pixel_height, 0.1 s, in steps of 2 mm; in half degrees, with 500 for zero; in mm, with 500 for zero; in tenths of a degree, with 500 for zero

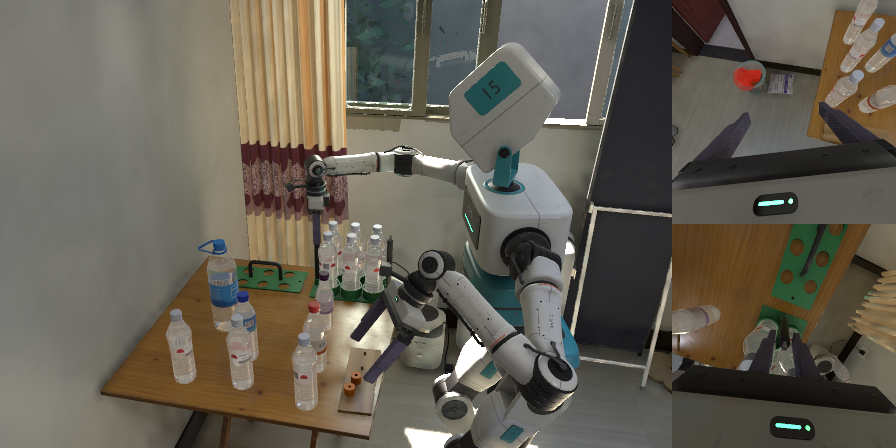R -72 997 1800, 0 100 0, -3 0 100, 30. L 54 866 1038, -57 82 -10, -17 0 99, 128. Base. Camera 1876, 0 46 89, 100 1 0

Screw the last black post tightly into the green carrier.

R316237439500445500500 L363354505
